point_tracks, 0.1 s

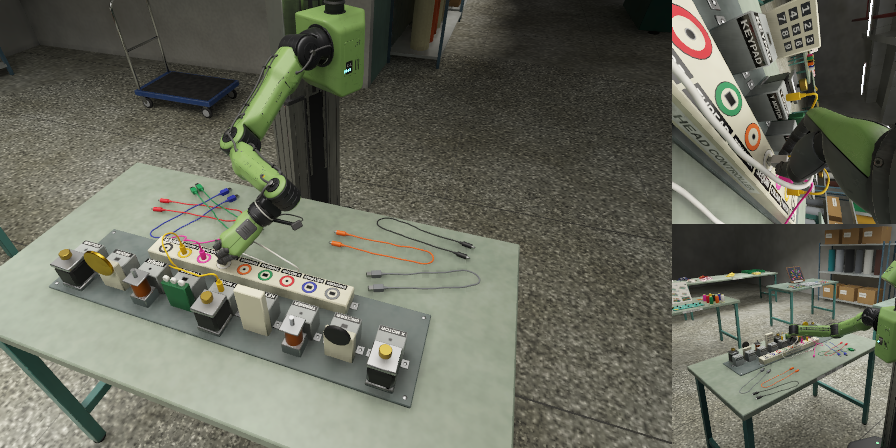R -277 81 1015, -63 43 65, -38 55 -74, 1, tips 13 36 124, 16 58 126, 6 46 62, -10 43 56. Base. Camera 796, -1 -75 -66
0: (246.3, 235.8, 0.938)
1: (225.1, 253.3, 1.023)
2: (220.1, 258.5, 1.008)
3: (0.013, 0.036, 0.124)
4: (0.016, 0.058, 0.126)
5: (0.006, 0.046, 0.062)
6: (-0.010, 0.043, 0.056)
base: (0.000, 0.000, 0.000)

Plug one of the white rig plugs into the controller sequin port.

0: (246.8, 236.8, 0.941)
1: (225.5, 254.1, 1.026)
2: (220.7, 259.1, 1.011)
3: (0.018, 0.064, 0.113)
4: (0.022, 0.026, 0.111)
5: (0.006, 0.045, 0.063)
6: (-0.010, 0.042, 0.056)
